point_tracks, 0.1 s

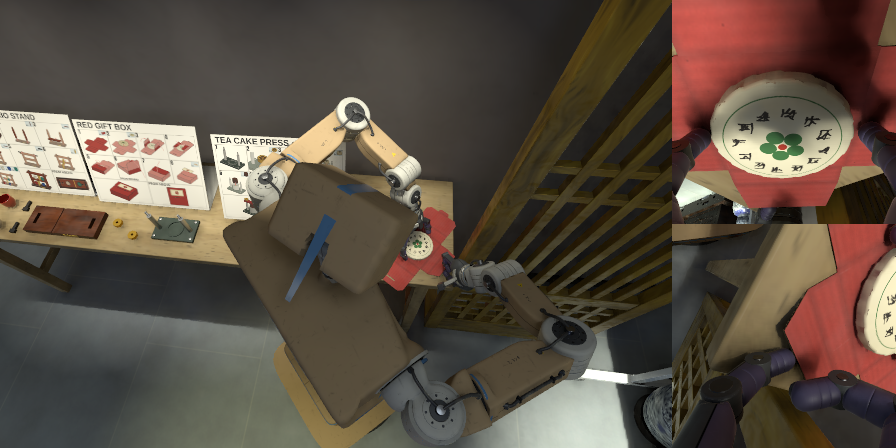R 343 152 1190, -13 8 99, -37 -93 3, 0, tips 0 0 146, 0 12 108. L 261 63 1241, 28 64 72, 67 -67 33, 108, tips 0 63 146, 0 -62 147. Base. Camera 1148, -5 -48 -88
0: (463.1, 273.9, 1.071)
1: (446.6, 275.1, 1.190)
2: (444.2, 269.1, 1.190)
3: (0.000, 0.000, 0.146)
4: (0.000, 0.012, 0.108)
10: (410.5, 218.6, 1.155)
11: (427.5, 229.2, 1.262)
12: (403.7, 256.4, 1.220)
13: (0.000, 0.063, 0.146)
14: (0.000, -0.062, 0.147)
base: (0.000, 0.000, 0.000)

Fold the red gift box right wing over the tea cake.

0: (461.1, 272.7, 1.074)
1: (444.9, 274.0, 1.192)
2: (442.5, 268.0, 1.193)
3: (0.000, -0.001, 0.147)
4: (0.000, 0.012, 0.109)
10: (410.2, 219.9, 1.160)
11: (425.6, 231.7, 1.265)
12: (404.8, 255.7, 1.228)
13: (0.000, 0.062, 0.146)
14: (0.000, -0.058, 0.148)
